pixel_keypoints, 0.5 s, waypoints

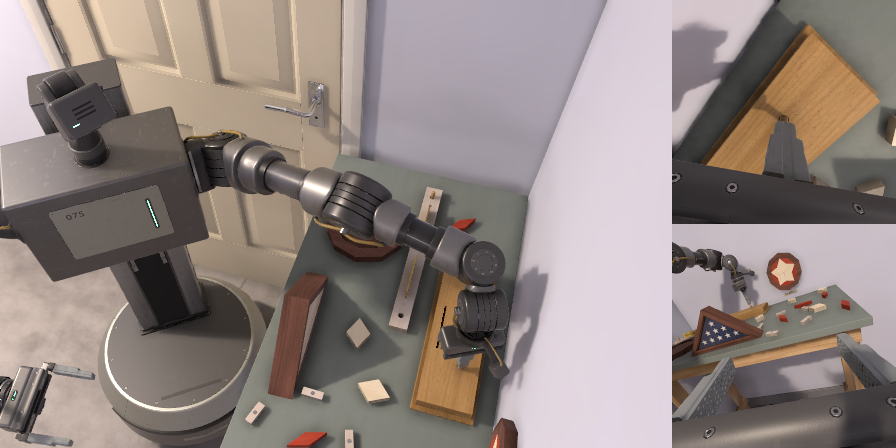R -475 337 1148, 99 15 -2, -14 86 -49, 110. L 251 269 1239, 0 59 81, -98 15 -10, 0. Base. Camera 1232, 0 -59 -81

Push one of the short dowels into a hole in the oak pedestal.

R178758500254722500230828500 L634668518619709517629706517 B500500500
